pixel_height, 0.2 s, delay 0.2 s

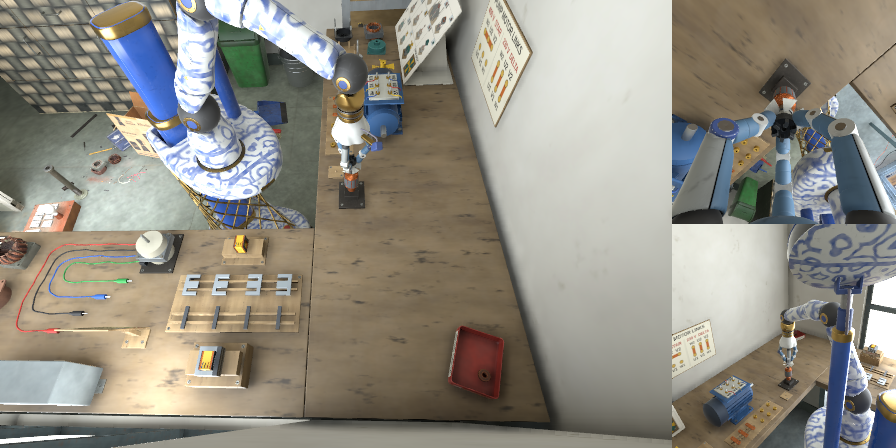R 6 646 586, 0 100 1, -98 0 -18, 24, tips 0 -19 147, 17 10 146, -18 9 147. Base. Camera 812, -5 86 51, 100 5 0

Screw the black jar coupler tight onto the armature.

R350159165500458500503t500498500i501501500m499500500 B500500500
